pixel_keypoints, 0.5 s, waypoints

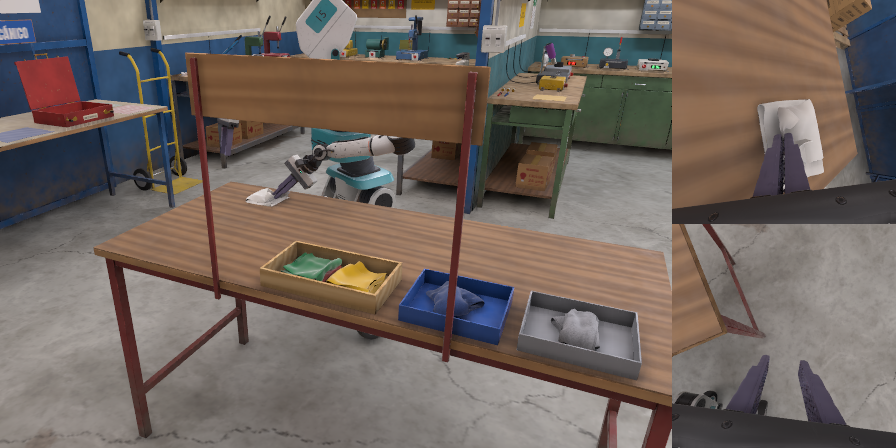R -501 -327 2391, -14 96 23, -55 -27 79, 44. L -231 -115 2055, -70 58 42, -62 -78 6, 3. Base. Camera 1523, 0 -92 -39

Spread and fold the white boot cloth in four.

R392352500392393500387389500 L465431499441454499443457499 B500500500
